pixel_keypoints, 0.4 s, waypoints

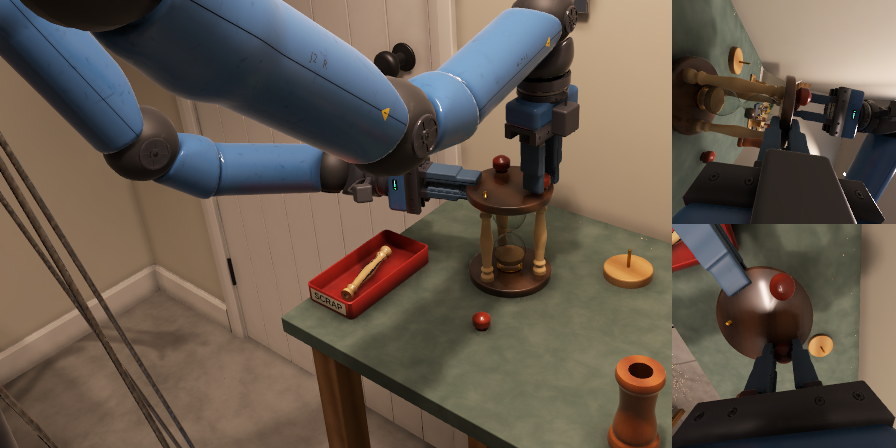R 278 -63 1087, 12 85 52, 73 -43 54, 24. L 193 -55 1142, 89 14 -43, -12 -84 -52, 13. Base. Camera 718, -12 -84 -52

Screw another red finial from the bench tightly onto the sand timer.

R704308500695431513710430488 L556427500633431503634450497 B500500500
